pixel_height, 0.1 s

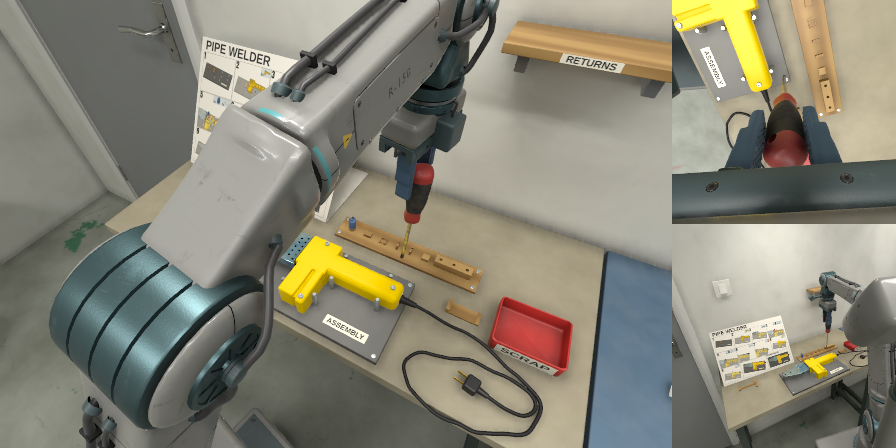R 95 332 377, -1 100 0, 66 0 75, 32. Camera 567, -2 74 67, 100 3 0

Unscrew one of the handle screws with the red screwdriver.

R405187233499549499491
